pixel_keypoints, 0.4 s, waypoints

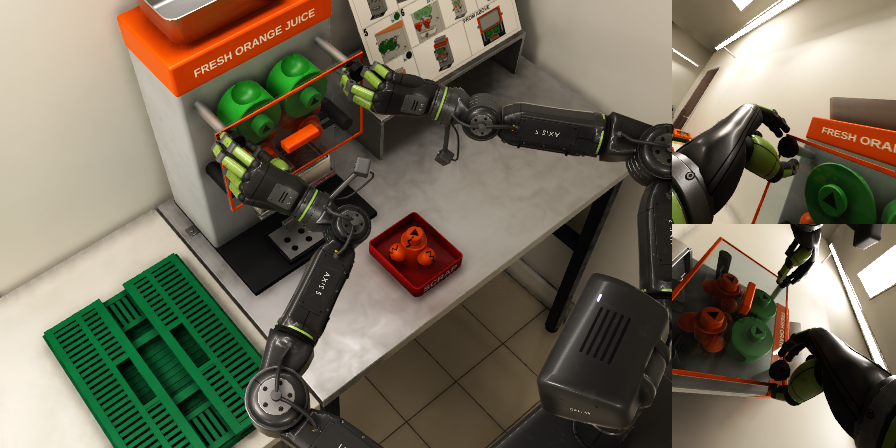R 41 -258 1316, -63 -62 47, -74 30 -59, 45, tips 16 17 124, 24 77 125, 6 77 125, -10 40 66, -22 39 60. L -158 -127 1223, -63 -62 48, 59 3 81, 45, tips 15 -17 124, 24 -77 125, 7 -77 125, -10 -41 66, -21 -39 59. Base. Camera 1305, -2 -60 -80

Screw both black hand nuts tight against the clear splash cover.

R569332499534256482511295517t500500500i500500500m500499500l500500500 L447447501420362486385399515t500500500i500499500m500500500r500500500l500500500 B500499500
